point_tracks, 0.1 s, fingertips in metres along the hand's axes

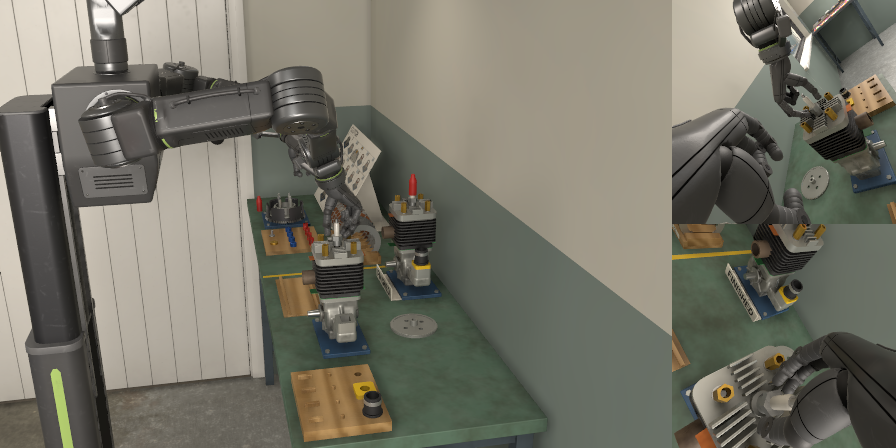R 1 16 1513, -21 96 19, 82 7 57, 29, tips 13 18 105, 20 60 105, 6 60 105, -8 34 53, -19 33 47. L -75 -114 1693, 18 98 8, -50 3 86, 18, tips 14 -18 90, 14 -60 91, 5 -36 62, -8 -34 55, -18 -32 50. Base. Camera 776, -2 -94 -34
0: (347.4, 177.0, 1.491)
1: (326.3, 229.7, 1.499)
2: (344.8, 231.1, 1.527)
3 thumb: (0.013, 0.018, 0.105)
4 index: (0.020, 0.060, 0.105)
5 middle: (0.006, 0.060, 0.105)
6 ring: (-0.008, 0.034, 0.053)
7 little: (-0.019, 0.033, 0.047)
10: (295.0, 127.7, 1.684)
11: (300.7, 177.1, 1.709)
12: (307.9, 175.8, 1.676)
13 thumb: (0.014, -0.018, 0.090)
14 index: (0.014, -0.060, 0.091)
15 middle: (0.005, -0.036, 0.062)
16 ring: (-0.008, -0.034, 0.055)
17 little: (-0.018, -0.032, 0.050)
base: (0.000, 0.000, 0.000)

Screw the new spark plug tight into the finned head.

0: (340.9, 175.6, 1.502)
1: (331.0, 231.2, 1.491)
2: (340.0, 229.6, 1.537)
5 middle: (0.006, 0.060, 0.106)
6 ring: (-0.008, 0.034, 0.055)
7 little: (-0.018, 0.033, 0.047)
10: (294.9, 127.7, 1.684)
11: (300.5, 177.1, 1.709)
12: (307.8, 175.7, 1.676)
15 middle: (0.005, -0.037, 0.062)
17 little: (-0.017, -0.033, 0.050)
